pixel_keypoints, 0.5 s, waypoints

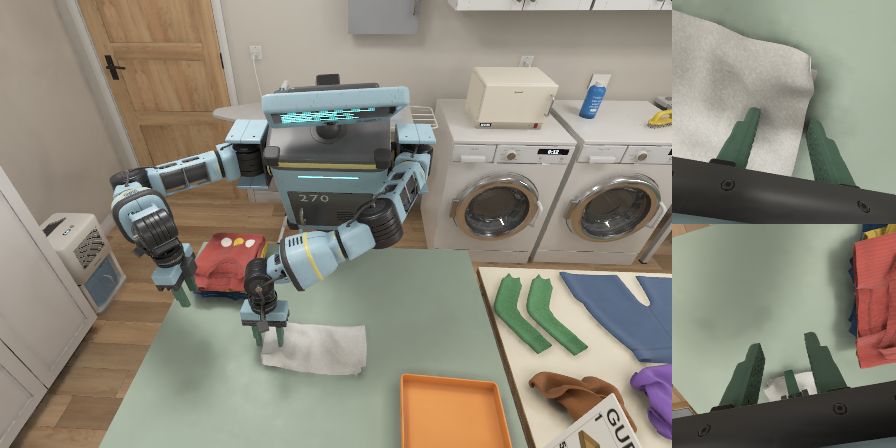R -363 174 936, 10 79 61, 7 -62 78, 40. L -173 305 992, 3 87 50, -100 -1 9, 46. Base. Camera 869, -1 -78 -62

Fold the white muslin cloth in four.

R335551500 L429621502424672501445674502 B500500500
